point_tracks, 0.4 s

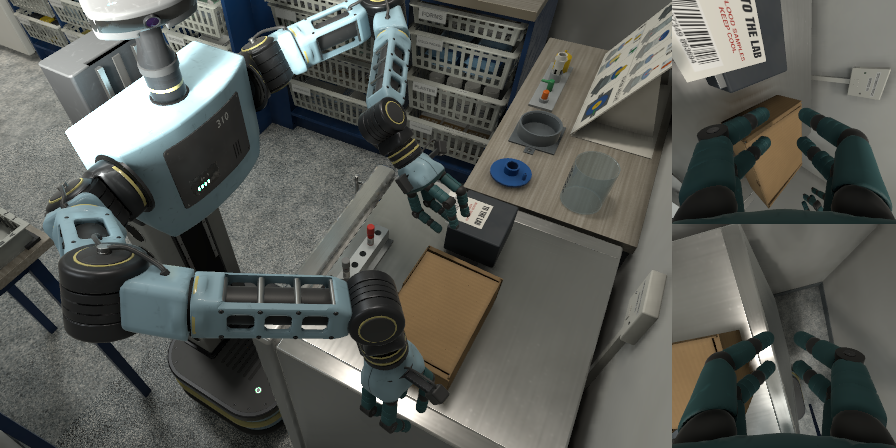R 97 265 717, 24 76 61, -69 57 -44, 19, tips 19 -18 131, 19 18 131, -19 18 131, -19 -18 131. L 213 -11 928, 59 79 16, 45 -16 -88, 29, tips 18 23 131, 19 -23 131, -19 -23 131, -19 23 131. Base. Camera 855, -5 -64 -76
0: (387.0, 357.0, 0.644)
1: (410.3, 396.2, 0.726)
2: (393.0, 416.1, 0.709)
3: (0.019, -0.018, 0.131)
4: (0.019, 0.018, 0.131)
5: (-0.019, 0.018, 0.131)
6: (-0.019, -0.018, 0.131)
10: (412.7, 165.4, 0.909)
11: (457.7, 215.0, 0.906)
12: (440.5, 219.5, 0.949)
13: (0.018, 0.023, 0.131)
14: (0.019, -0.023, 0.131)
15: (-0.019, -0.023, 0.131)
16: (-0.019, 0.023, 0.131)
base: (0.000, 0.000, 0.000)

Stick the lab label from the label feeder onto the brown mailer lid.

0: (387.0, 357.8, 0.644)
1: (410.2, 396.9, 0.725)
2: (393.0, 416.8, 0.708)
6: (-0.019, -0.017, 0.130)
10: (412.7, 165.8, 0.908)
11: (457.7, 215.5, 0.905)
12: (440.4, 220.0, 0.949)
15: (-0.019, -0.024, 0.131)
base: (-0.013, 0.001, 0.091)
